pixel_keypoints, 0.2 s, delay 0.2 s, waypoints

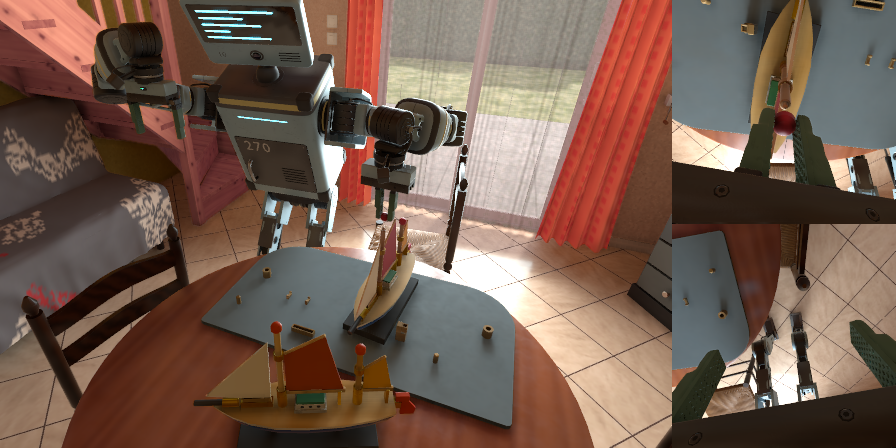R -438 -232 999, -1 86 51, -95 -17 26, 110. L 114 -23 928, -1 86 51, -89 -24 40, 18. Base. Camera 779, 1 -86 -51

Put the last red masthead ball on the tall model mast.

R314285500347364500303356500 L551420507543490503551493510
